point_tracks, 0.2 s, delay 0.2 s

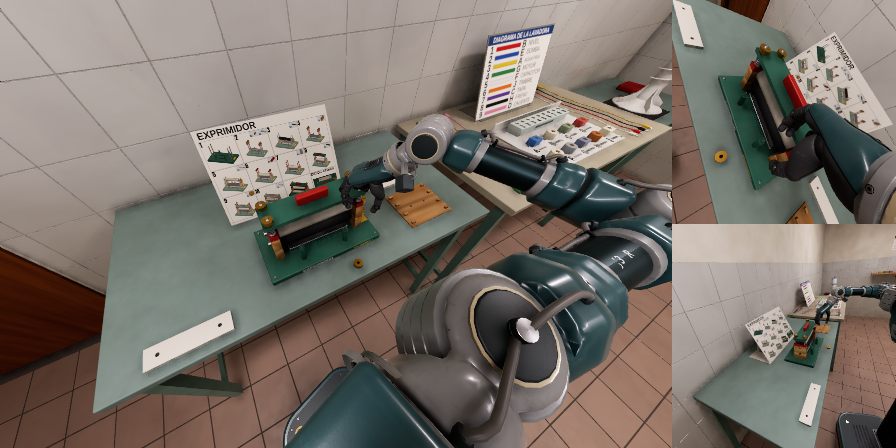R 64 -48 564, 0 62 79, -93 -29 23, 48, tips 15 15 125, 24 78 126, 6 78 125, -10 40 66, -21 39 59. Base. Head -43 52. Camera 605, 0 -62 -78
0: (365.0, 164.9, 0.470)
1: (373.3, 207.7, 0.556)
2: (347.5, 200.6, 0.572)
3: (0.015, 0.015, 0.125)
4: (0.024, 0.078, 0.126)
5: (0.006, 0.078, 0.125)
6: (-0.010, 0.040, 0.066)
7: (-0.021, 0.039, 0.059)
base: (0.000, 0.000, 0.000)
head: (-0.751, 0.900)

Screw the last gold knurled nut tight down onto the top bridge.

0: (364.5, 202.5, 0.500)
1: (372.9, 232.2, 0.597)
2: (347.6, 235.3, 0.591)
3: (0.014, 0.015, 0.125)
5: (0.006, 0.079, 0.126)
